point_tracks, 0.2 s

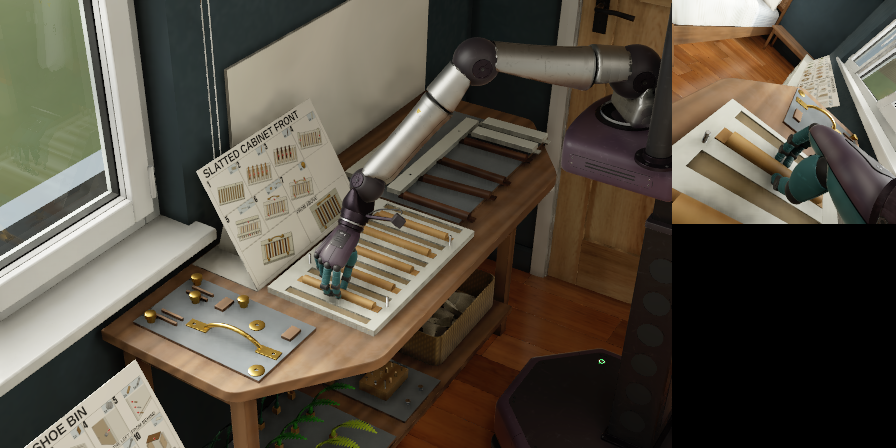R 6 142 2236, -4 84 55, -57 43 -70, 15, tips 16 31 124, 24 61 125, 6 62 125, -10 43 56, -22 42 51. Base. Camera 1382, -1 -83 -55
0: (340.5, 242.6, 2.170)
1: (342.4, 284.1, 2.248)
2: (333.3, 291.7, 2.224)
3: (0.016, 0.031, 0.124)
4: (0.024, 0.061, 0.125)
5: (0.006, 0.062, 0.125)
6: (-0.010, 0.043, 0.056)
7: (-0.022, 0.042, 0.051)
base: (0.000, 0.000, 0.000)

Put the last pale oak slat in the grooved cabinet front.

0: (340.4, 242.3, 2.170)
1: (342.4, 283.8, 2.248)
2: (333.0, 291.7, 2.222)
3: (0.016, 0.029, 0.124)
4: (0.024, 0.063, 0.125)
5: (0.006, 0.064, 0.125)
6: (-0.011, 0.043, 0.056)
7: (-0.021, 0.042, 0.051)
